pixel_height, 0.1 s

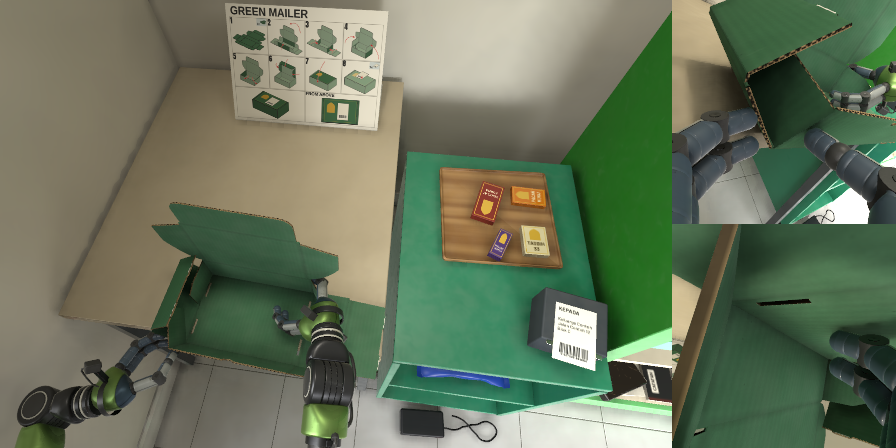R -121 825 287, -56 56 62, -60 25 -76, 76, tips 0 -52 145, 12 42 145, -12 42 146. L -377 821 179, 69 14 71, 70 -38 -60, 34, tips 0 24 142, 12 -28 145, -12 -26 145. Base. Camera 859, -3 87 49, 100 4 0

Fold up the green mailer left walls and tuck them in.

R294299014501500495498t500504501i500501502m500500500 L168345043493501501490t500497501i500506500m500505500 B500500500
